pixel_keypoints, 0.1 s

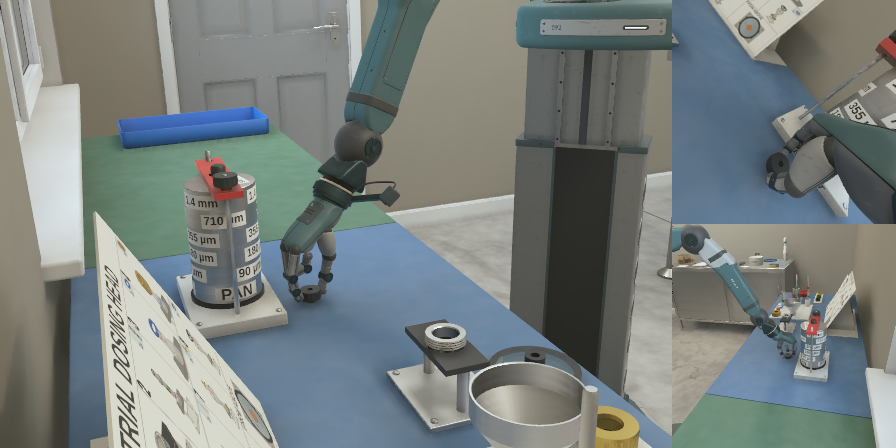R -40 101 1142, 4 94 33, -81 22 -55, 14, tips 15 26 124, 15 67 125, 7 44 68. Base. Camera 494, -4 -94 -33

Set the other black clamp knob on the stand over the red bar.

R469483499478590496468596502t501512497i502487497m500500497
